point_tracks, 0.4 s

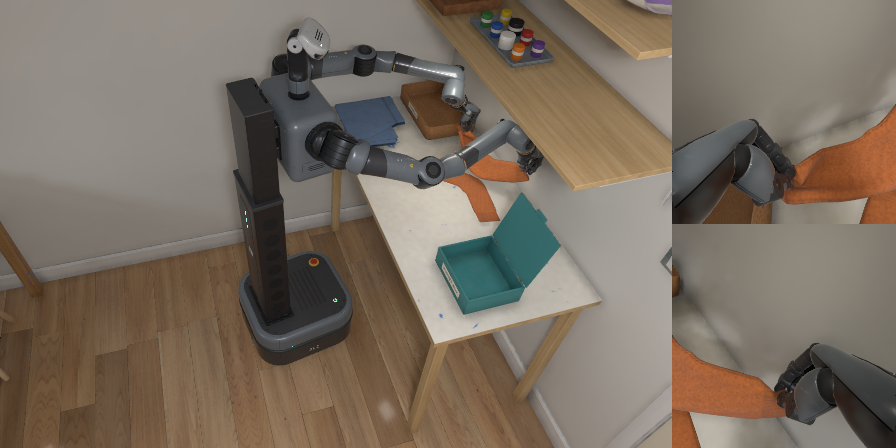R 680 -203 1974, -3 66 75, 82 -42 39, 0, tips 15 46 120, 24 57 125, 6 54 124, -13 50 121. L 511 -376 2128, -1 67 74, -81 43 -40, 0, tips 15 -37 122, 23 -45 123, 6 -50 125, -13 -47 121. Base. Camera 1482, 2 -67 -74
0: (532.4, 141.3, 1.884)
1: (520.6, 167.9, 1.970)
2: (524.4, 165.9, 1.978)
3: (0.015, 0.046, 0.120)
4: (0.024, 0.057, 0.125)
5: (0.006, 0.054, 0.124)
6: (-0.013, 0.050, 0.121)
10: (472.0, 100.9, 2.039)
11: (464.1, 127.6, 2.124)
12: (467.7, 125.8, 2.132)
13: (0.015, -0.037, 0.122)
14: (0.023, -0.045, 0.123)
15: (0.006, -0.050, 0.125)
16: (-0.013, -0.047, 0.121)
base: (0.000, 0.000, 0.000)

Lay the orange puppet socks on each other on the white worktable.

0: (521.0, 158.0, 1.912)
1: (515.2, 180.7, 2.008)
2: (519.2, 177.8, 2.012)
3: (0.022, 0.075, 0.103)
4: (0.022, 0.034, 0.113)
5: (0.006, 0.042, 0.118)
6: (-0.013, 0.051, 0.121)
10: (461.2, 117.5, 2.066)
11: (459.8, 139.8, 2.163)
12: (463.5, 136.9, 2.167)
13: (0.022, -0.073, 0.103)
14: (0.021, -0.025, 0.111)
15: (0.006, -0.036, 0.117)
16: (-0.013, -0.048, 0.121)
